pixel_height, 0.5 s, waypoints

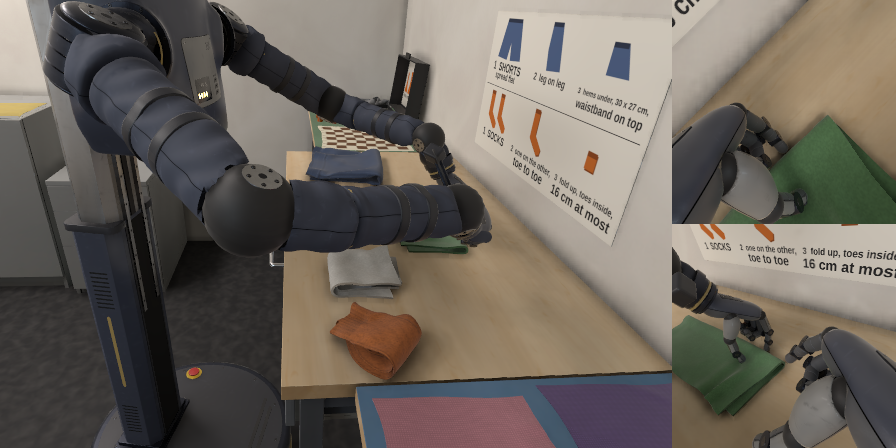R 222 375 751, -25 70 66, 91 -6 41, 57, tips 15 -2 124, 15 96 125, 7 43 74, -10 41 66, -21 39 59. L 290 465 911, -13 99 -11, -97 -10 23, 27, tips 15 -17 124, 15 -75 125, 6 -43 74, -10 -40 66, -21 -39 59. Base. Camera 624, 2 45 89, 100 -4 0

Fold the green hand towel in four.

R444227249500500500499t500500500i500500500m500500500r500500500l500500499 L450232158500500500489t500493500i500510500m500500499r500500500l500500500 B500500500
